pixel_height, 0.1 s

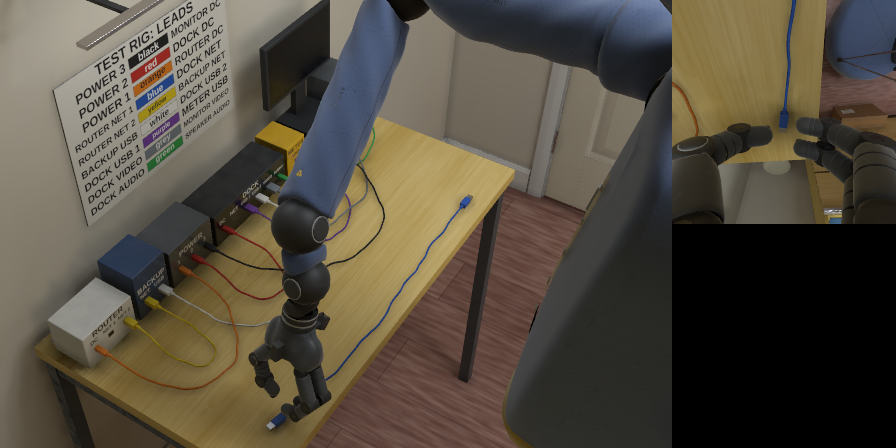R -88 1319 927, -17 97 -19, 74 -1 -67, 25, tips 0 -25 159, 15 23 160, -15 23 160. Base. Camera 1370, 0 69 72, 100 0 0

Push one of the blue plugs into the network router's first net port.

R280412022501503500501t500501501i500500500m500500500
